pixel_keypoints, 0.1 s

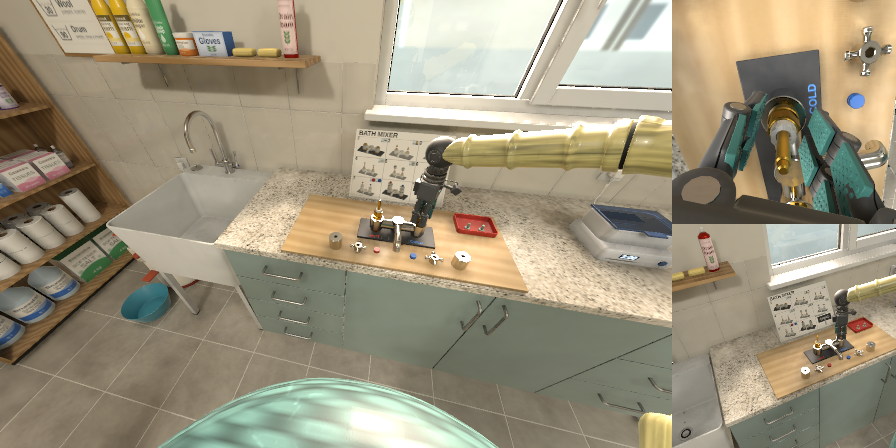R 300 -27 782, 1 75 66, -60 53 -60, 45. Base. Camera 612, 0 -75 -66

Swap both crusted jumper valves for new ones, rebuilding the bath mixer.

R593443501585484485583490516 B500500500
